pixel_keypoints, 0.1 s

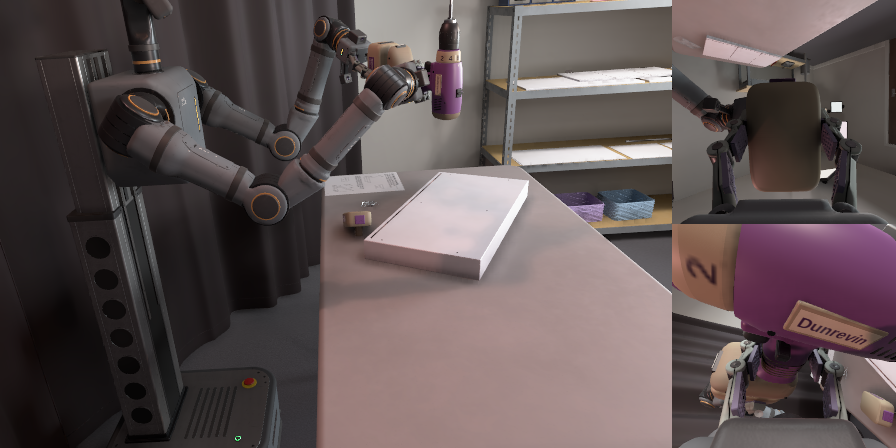R 195 -326 1167, 44 -30 85, 28 94 19, 48. L 116 -362 1240, 59 64 -49, 78 -30 55, 72. Camera 1357, -6 -92 -39

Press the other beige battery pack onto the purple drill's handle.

R566288499580266501587300498 L518240496560271493536278498
